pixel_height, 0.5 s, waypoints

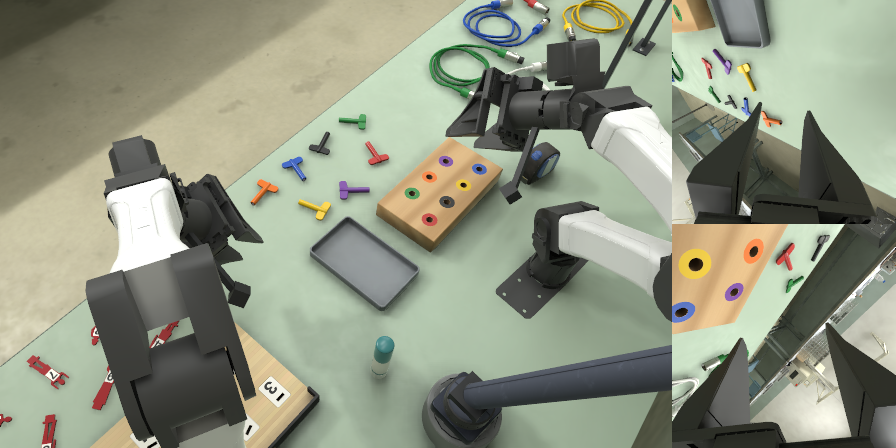R 238 648 653, -61 56 55, -77 -58 -26, 75. L -109 685 453, 43 75 50, -73 61 -30, 41. Camera 777, 3 81 59, 100 -3 0

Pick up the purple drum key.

L278222082525560527497
